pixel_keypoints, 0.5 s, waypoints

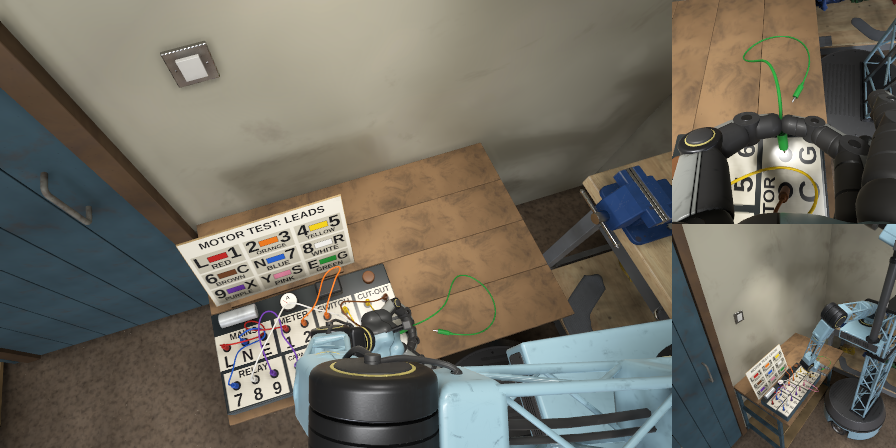R 188 254 1022, 71 2 71, 26 92 -29, 0, tips 0 -14 158, 30 101 173, 0 6 162, -30 107 171. Camera 1172, -6 -42 -91

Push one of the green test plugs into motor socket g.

R542667524t500504498i500501499m500493496r500505496
